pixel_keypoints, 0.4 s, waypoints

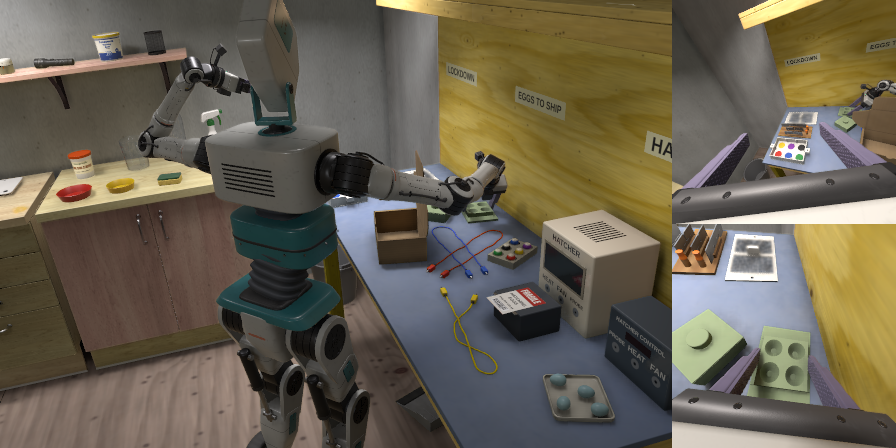R 494 -63 1971, 5 44 90, 100 -10 0, 86. L -232 -433 1837, 74 8 67, 59 40 -70, 128. Base. Camera 859, -9 -90 -43

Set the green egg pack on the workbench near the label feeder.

R646445499626473499653468499 L397287500 B500500500
